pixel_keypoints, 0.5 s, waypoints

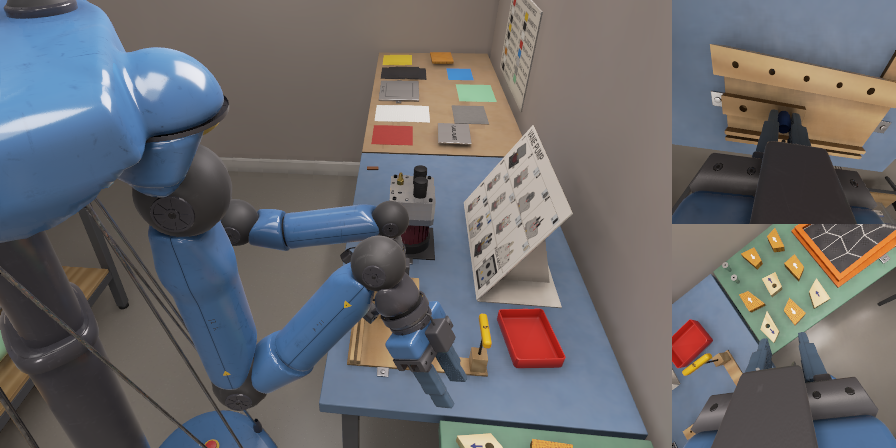R 167 240 716, 49 83 25, -55 52 -66, 41. L 115 172 1105, 3 81 59, -12 58 -80, 18. Base. Camera 1650, -3 -81 -59

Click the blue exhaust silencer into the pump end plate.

R575645500 L552538489550604496550595483 B500500500
